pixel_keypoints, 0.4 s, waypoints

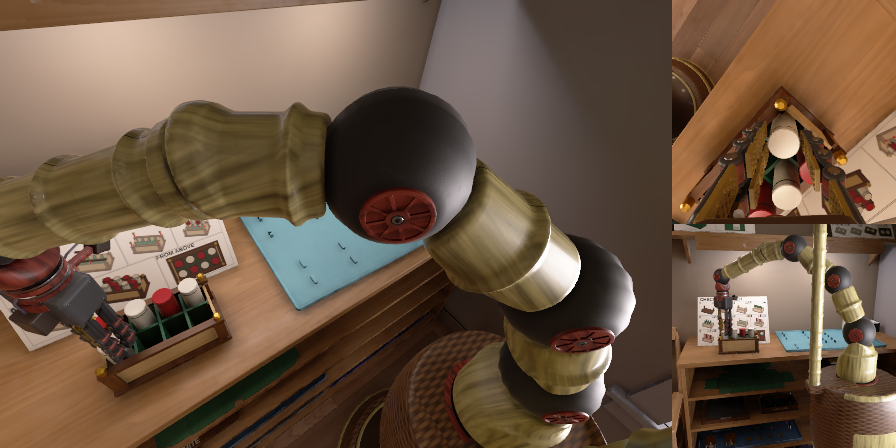R -379 195 522, -7 69 72, -98 -20 10, 38. Base. Camera 1458, 7 -69 -72

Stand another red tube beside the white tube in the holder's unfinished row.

R234618499290678499256665500
